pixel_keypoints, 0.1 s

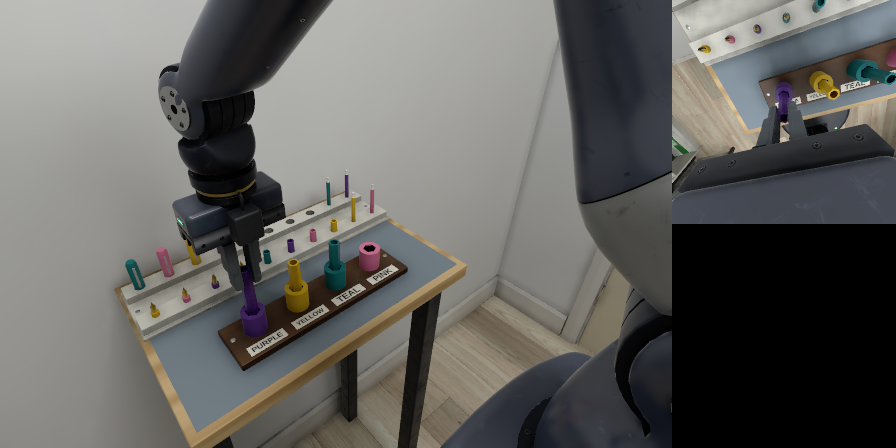R -114 64 516, 3 82 57, 79 -37 49, 14. Base. Camera 434, -3 -82 -57

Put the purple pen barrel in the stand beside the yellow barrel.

R394468517404592522418582509 B500500500
